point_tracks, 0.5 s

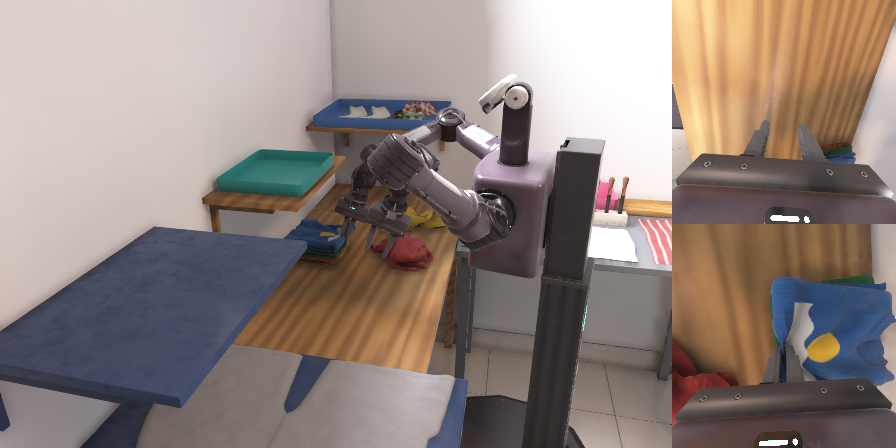R 30 42 1911, -29 92 27, -91 -35 22, 6. L 112 68 1568, -30 84 46, -91 -40 12, 40. Base. Camera 1624, -3 -92 -39
0: (354.7, 202.2, 1.880)
1: (347.4, 236.9, 1.908)
2: (340.3, 234.1, 1.914)
10: (390.8, 210.9, 1.513)
11: (365.6, 243.5, 1.572)
12: (385.8, 252.3, 1.564)
base: (0.000, 0.000, 0.000)

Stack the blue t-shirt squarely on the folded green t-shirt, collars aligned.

0: (354.6, 202.4, 1.880)
1: (351.1, 238.5, 1.906)
2: (336.7, 232.8, 1.917)
10: (390.8, 210.9, 1.513)
11: (365.6, 243.4, 1.572)
12: (385.8, 252.3, 1.564)
